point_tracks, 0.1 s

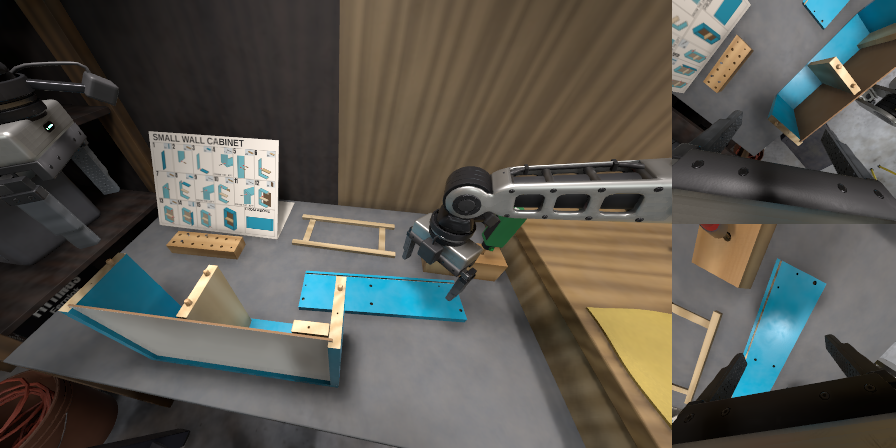R 196 103 476, 1 72 69, 54 58 -61, 109. L -330 -21 308, 1 71 70, 42 63 -65, 110. Base. Head 0 44. Camera 541, 0 -72 -70
0: (446.1, 232.7, 0.393)
1: (404.9, 251.5, 0.516)
2: (453.0, 295.3, 0.437)
10: (5.0, 116.1, 0.224)
11: (80.8, 239.6, 0.266)
12: (106.8, 183.0, 0.350)
base: (0.000, 0.000, 0.000)
head: (0.000, 0.770)

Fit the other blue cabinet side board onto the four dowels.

0: (420.8, 246.1, 0.431)
1: (394.3, 258.2, 0.559)
2: (422.5, 305.9, 0.469)
10: (5.9, 116.8, 0.224)
11: (81.2, 240.1, 0.267)
12: (107.2, 183.1, 0.351)
